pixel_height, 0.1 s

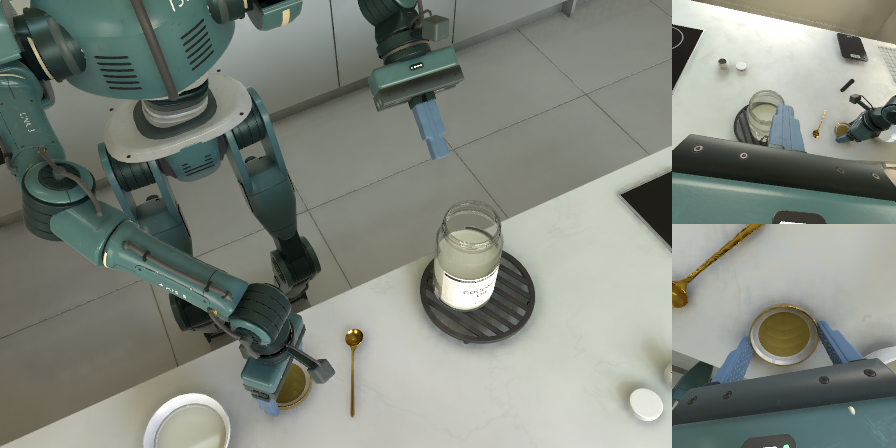R -155 907 373, -1 100 -1, -34 -1 -94, 85. L 81 627 566, 27 58 -77, -95 1 -32, 0. Camera 920, -7 81 59, 100 8 0

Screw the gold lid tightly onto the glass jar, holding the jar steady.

R283379013500500500495 L437148292500500500501
